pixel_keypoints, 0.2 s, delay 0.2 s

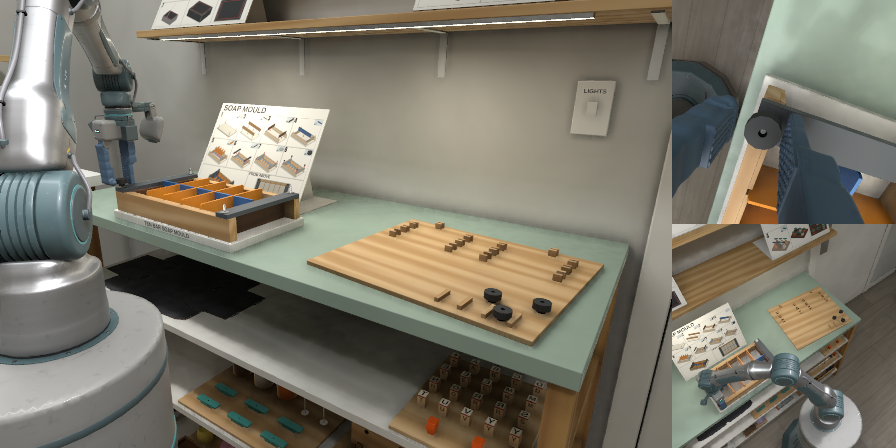R -526 -114 1197, 0 95 30, 53 -26 81, 38. Base. Camera 359, 1 -95 -30

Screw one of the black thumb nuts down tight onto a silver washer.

R279360500285435498287427502 B500500500
